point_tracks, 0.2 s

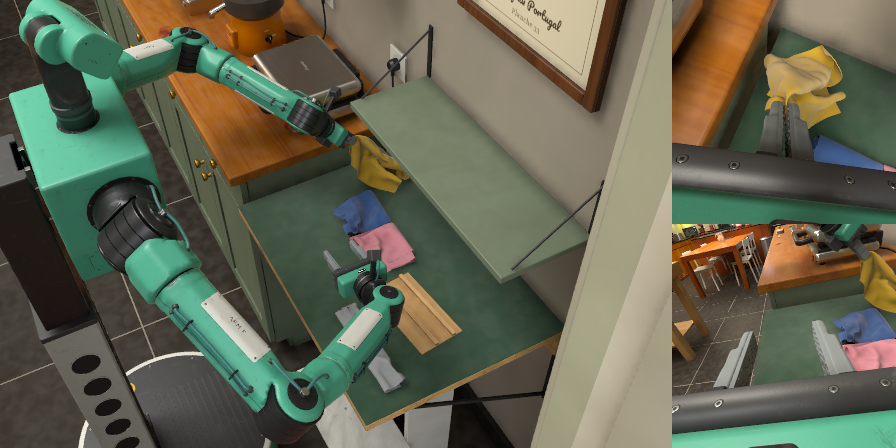R 11 63 1740, -45 -53 72, 89 -35 29, 56. L 39 -231 2084, 56 19 81, 63 54 -56, 4. Base. Camera 1504, -5 -69 -72
0: (364.6, 281.5, 1.654)
1: (325.0, 256.6, 1.729)
2: (354.4, 244.6, 1.751)
10: (324.6, 125.8, 1.987)
11: (352.2, 140.7, 2.077)
12: (346.6, 136.5, 2.090)
base: (0.000, 0.000, 0.000)

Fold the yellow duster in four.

0: (364.8, 281.6, 1.654)
1: (325.2, 256.7, 1.729)
2: (354.6, 244.7, 1.751)
10: (315.1, 116.7, 1.959)
11: (343.2, 133.2, 2.049)
12: (338.8, 129.6, 2.060)
